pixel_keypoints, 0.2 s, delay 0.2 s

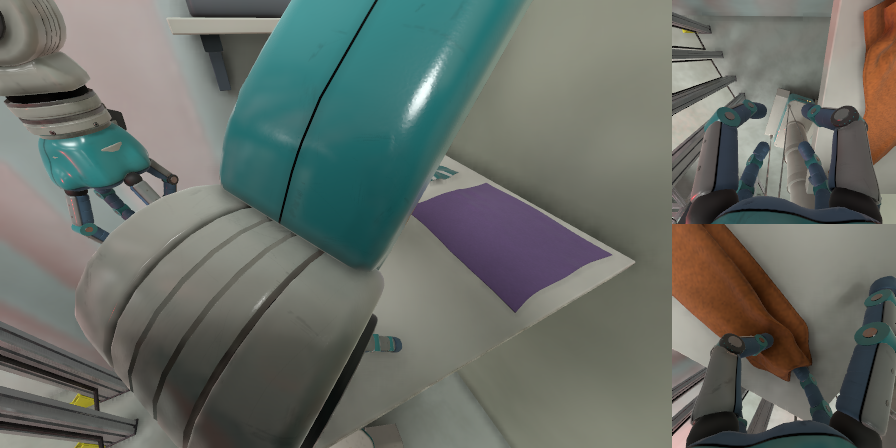R -30 144 258, -1 54 84, 4 84 -54, 35, tips 0 -25 123, 96 0 108, 0 24 122, -93 0 111. L -257 -2 307, 0 73 68, 36 -63 68, 55, tips 0 34 123, 34 0 123, 0 -34 123, -34 0 124. Base. Head -6 42. Camera 296, 0 -74 -67

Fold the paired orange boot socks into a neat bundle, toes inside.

R459663521473651502472715525t500506500i500500500m500495501r497500497 L247365501i500500500m500500500r500500500 B500500500
